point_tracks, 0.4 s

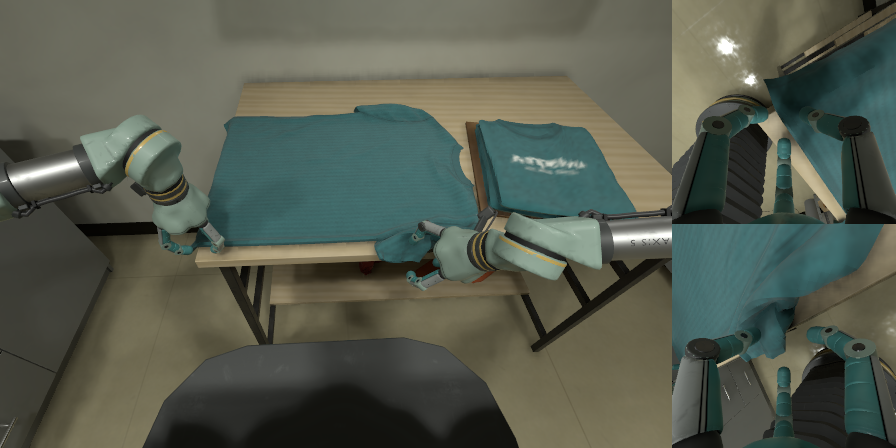R 168 69 628, -36 18 92, 36 93 -4, 60, tips 0 -38 147, 33 19 147, -33 19 147. L -265 35 640, 0 57 82, -5 -82 57, 42, tips 0 29 147, 25 -15 147, -25 -14 147. Base. Head -3 50. Camera 537, 0 -64 -77
0: (466.5, 252.7, 0.518)
1: (413.9, 239.1, 0.630)
2: (429.2, 277.7, 0.627)
3: (0.000, -0.038, 0.147)
4: (0.033, 0.019, 0.147)
5: (-0.033, 0.019, 0.147)
10: (176.9, 202.6, 0.542)
11: (203.8, 227.5, 0.658)
12: (198.1, 254.1, 0.622)
13: (0.000, 0.029, 0.147)
14: (0.025, -0.015, 0.147)
15: (-0.025, -0.014, 0.147)
base: (0.000, 0.000, 0.000)
head: (-0.052, 0.873)

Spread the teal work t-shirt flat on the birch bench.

0: (463.3, 256.7, 0.529)
1: (412.1, 242.7, 0.641)
2: (427.2, 280.5, 0.638)
10: (178.7, 205.8, 0.548)
11: (205.1, 229.9, 0.664)
12: (199.5, 256.2, 0.629)
15: (-0.025, -0.014, 0.146)
head: (-0.050, 0.873)
